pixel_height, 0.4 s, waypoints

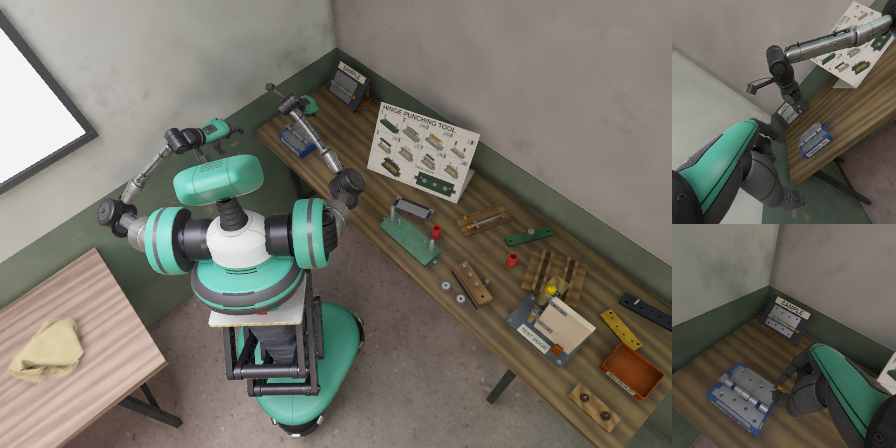R -268 1212 1268, -25 95 20, 64 1 76, 5, tips 16 33 125, 15 61 126, 7 45 65, -10 42 58, -22 41 52. L -491 1127 1084, 12 93 36, -73 33 -60, 54, tips 15 1 124, 15 -93 125, 6 -44 74, -10 -40 66, -21 -39 59. Base. Camera 1402, -10 84 54, 99 11 0

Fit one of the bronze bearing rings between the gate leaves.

R296119143500509500495t500508498i502491497m500500499r500500500l500500500 L230141275501500500501t499501500m500500500r500500500l500500500 B500500500
